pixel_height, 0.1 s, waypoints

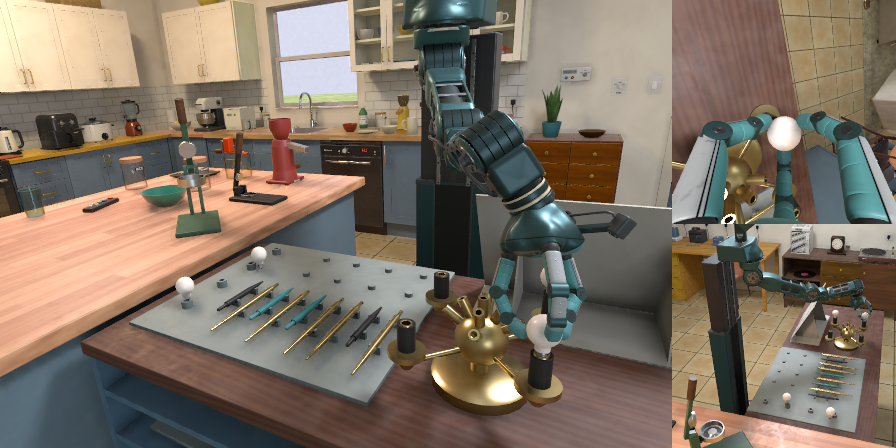R 243 306 470, -7 87 -49, -92 -25 -30, 36, tips 0 -25 152, 22 13 152, -24 14 152. Base. Camera 481, -2 31 95, 100 6 0

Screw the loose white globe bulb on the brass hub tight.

R545328175500576500485t500507497i489494496m510494496 B499500500
